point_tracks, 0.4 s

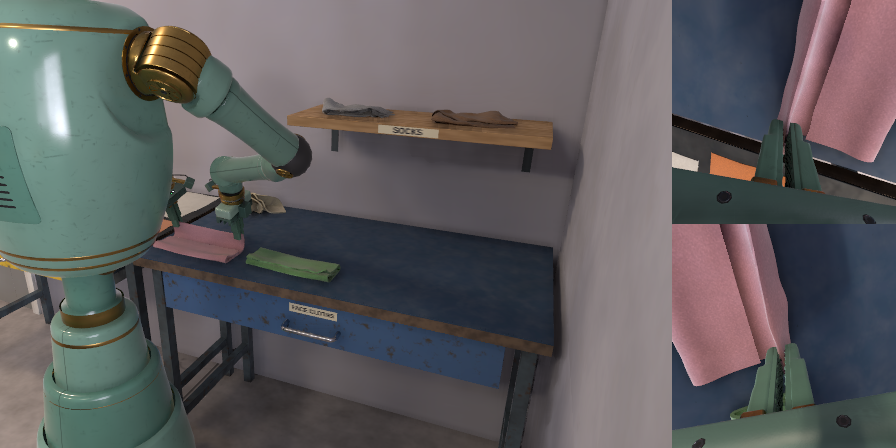R -276 29 1445, 1 79 61, 39 -56 73, 5. L -476 -7 1526, 14 82 56, -39 56 -73, 5. Base. Camera 1390, 2 -93 -36
0: (231.9, 198.3, 1.372)
1: (235.4, 235.7, 1.436)
2: (240.0, 230.6, 1.454)
10: (163.2, 186.3, 1.460)
11: (173.7, 223.1, 1.517)
12: (178.7, 218.5, 1.535)
base: (0.000, 0.000, 0.000)

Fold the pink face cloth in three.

0: (220.6, 208.6, 1.328)
1: (229.7, 240.7, 1.412)
2: (234.0, 234.1, 1.426)
10: (150.6, 195.1, 1.417)
11: (167.3, 227.3, 1.494)
12: (172.0, 221.2, 1.509)
